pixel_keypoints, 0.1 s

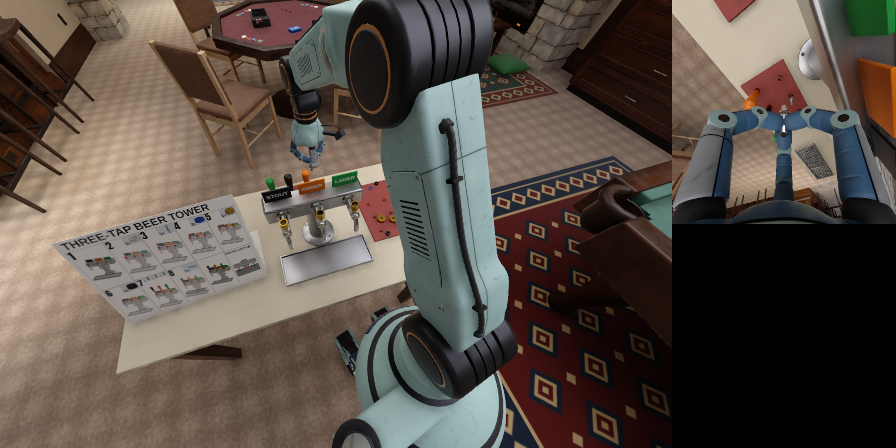R -77 -191 696, -1 53 85, -68 62 -39, 3, tips 0 -9 132, 8 4 132, -9 5 132. Base. Camera 741, 0 -53 -85

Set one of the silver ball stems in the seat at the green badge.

R473336410479392421476396426t500504498i493497496m506497496
